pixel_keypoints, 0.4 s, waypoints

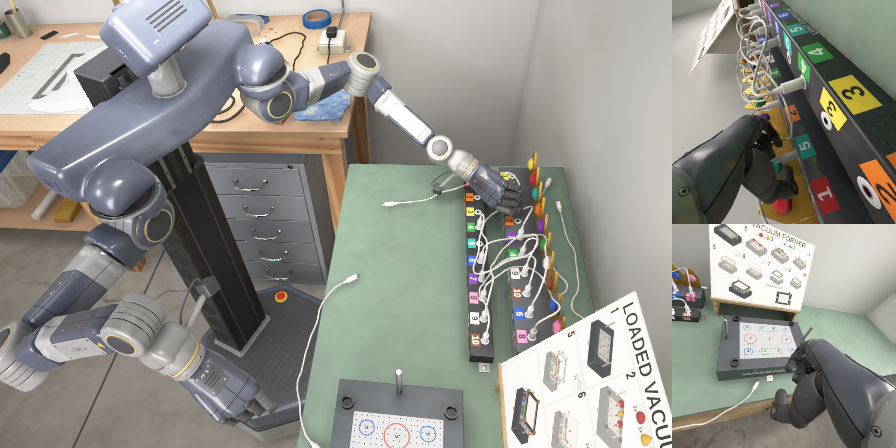R -127 275 814, 27 48 83, 76 43 -49, 17, tips 17 25 106, 17 69 108, 7 44 74, -10 40 66, -22 39 59. L 462 -59 1262, 95 18 27, -6 -71 70, 18, tips 17 -24 107, 17 -70 107, 6 -44 73, -10 -41 63, -21 -39 59. Base. Camera 1032, -11 -66 -74

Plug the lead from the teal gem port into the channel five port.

R387726500412740501430763498t500499500i500501500m500500500r500500500l500500500 L595400476630433480632443482t500501500i500501500m500500501r500500503l500500501
